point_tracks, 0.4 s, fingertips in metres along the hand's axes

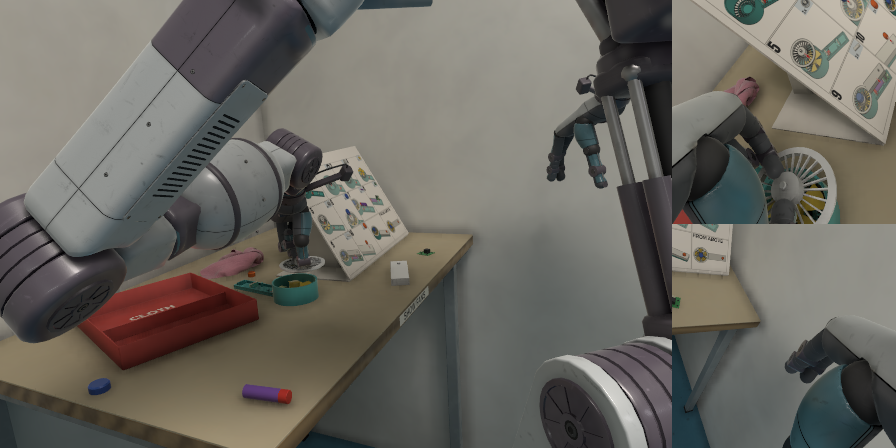R 510 -101 1066, 8 97 21, -22 -19 96, 119, tips 21 -14 152, 30 130 154, 6 130 155. L -78 81 1017, 9 97 21, 35 17 -92, 12, tips 24 -35 133, 26 -79 134, 9 -56 79. Base. Camera 358, -8 -97 -21
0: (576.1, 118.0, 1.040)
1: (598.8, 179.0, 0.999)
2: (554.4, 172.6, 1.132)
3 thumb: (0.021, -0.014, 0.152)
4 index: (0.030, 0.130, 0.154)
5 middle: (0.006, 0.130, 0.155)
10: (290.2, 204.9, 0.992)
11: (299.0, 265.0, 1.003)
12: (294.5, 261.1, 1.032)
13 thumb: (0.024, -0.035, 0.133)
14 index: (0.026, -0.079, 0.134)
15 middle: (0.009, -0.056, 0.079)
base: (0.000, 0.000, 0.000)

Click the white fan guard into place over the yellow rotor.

0: (576.2, 118.0, 1.040)
1: (598.9, 179.0, 0.999)
2: (554.5, 172.5, 1.132)
10: (281.4, 207.0, 1.005)
11: (289.5, 265.4, 1.022)
12: (285.8, 263.2, 1.040)
13 thumb: (0.025, -0.041, 0.131)
14 index: (0.027, -0.072, 0.132)
